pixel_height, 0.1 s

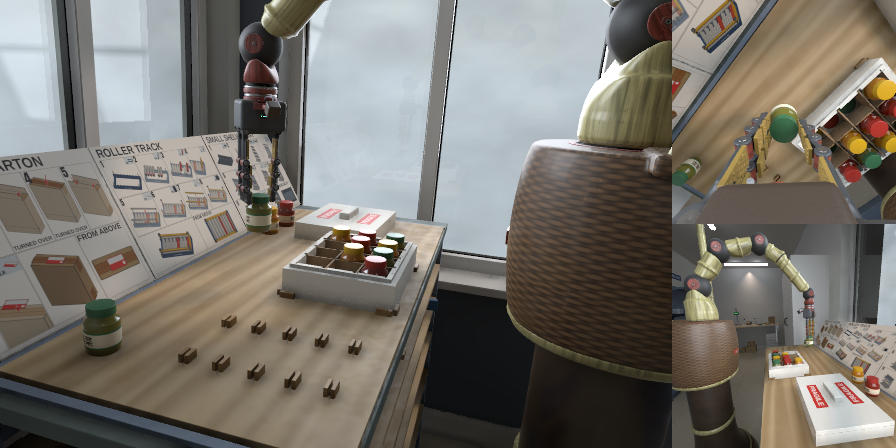R -144 195 960, 0 100 0, 89 0 46, 40. Base. Camera 395, 1 26 97, 100 -6 0

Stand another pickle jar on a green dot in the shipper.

R284190200500500499492 B500500500
